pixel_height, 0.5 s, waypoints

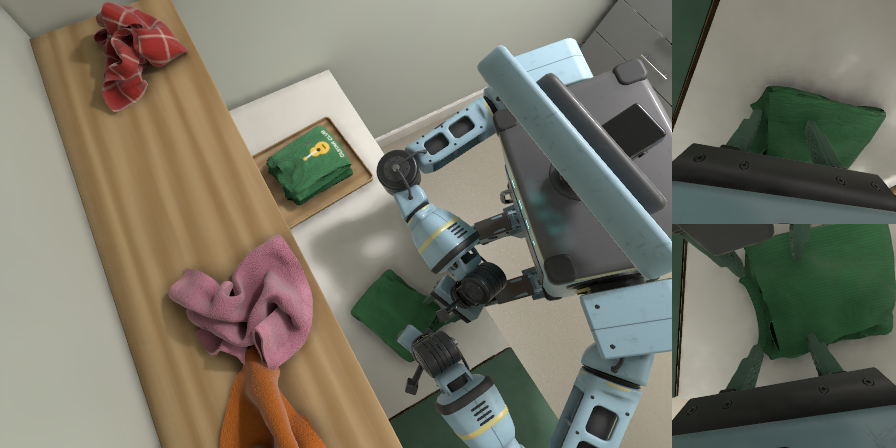R 270 995 127, -24 96 -16, -77 -9 63, 61. L 197 997 42, -3 99 13, -78 -10 62, 61. Base. Camera 1044, 0 94 35, 100 0 0

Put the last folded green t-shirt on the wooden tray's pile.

R435310027500500500500 L410344026500500500500 B500500500
